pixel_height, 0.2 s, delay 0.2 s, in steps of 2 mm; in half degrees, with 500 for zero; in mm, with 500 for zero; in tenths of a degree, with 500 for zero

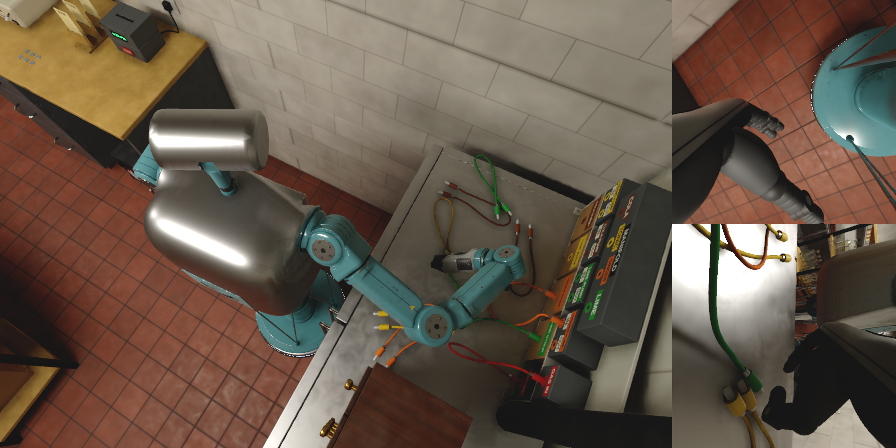R 278 1174 377, -12 83 55, -98 0 -21, 12, tips 18 28 106, 17 66 107, 6 43 74. L -446 1624 579, -28 66 -70, -13 -75 -65, 96, tips 15 12 123, 21 -106 124, 4 -106 125. Base. Camera 2282, -4 92 39, 100 5 0

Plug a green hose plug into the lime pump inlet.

R447267541498512500501t500500500i500500500m500500500 Lm500500500 B500500500
